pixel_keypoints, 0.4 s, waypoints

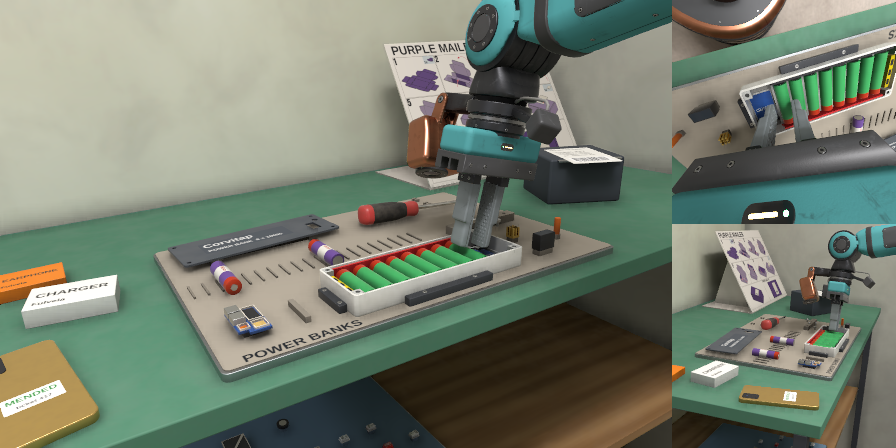R 158 13 603, -15 97 21, -87 -3 -49, 22. Camera 1106, -5 -95 -32

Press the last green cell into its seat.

R664370513653521512628521513
